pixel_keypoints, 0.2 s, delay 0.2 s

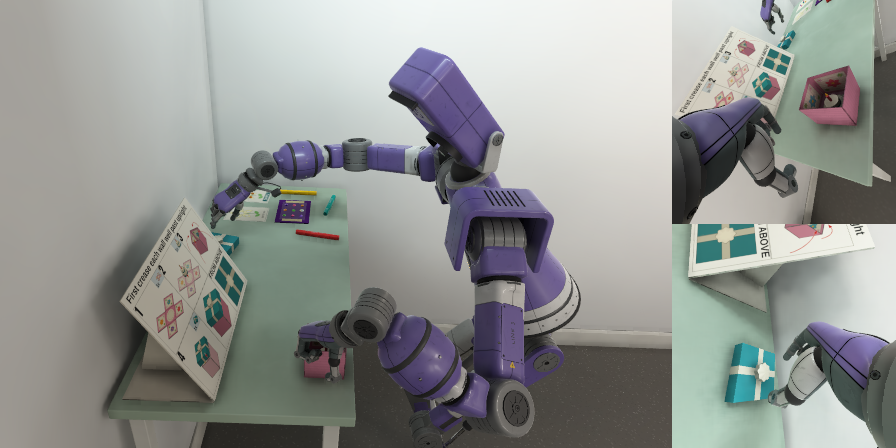R -345 -9 1456, -37 61 70, -68 33 -65, 37, tips 15 11 125, 15 83 126, 7 44 74, -10 40 66. L -39 285 936, -20 91 36, 68 39 -61, 37, tips 15 -11 112, 15 -82 113, 6 -44 74, -10 -40 66. Base. Camera 1653, 5 -87 -50

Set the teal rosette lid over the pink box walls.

R389483518388514515375522520t500500500i500500500m500500500r500500500 L491638500490727498469701502t500500500m500500500r500500500 B500500500
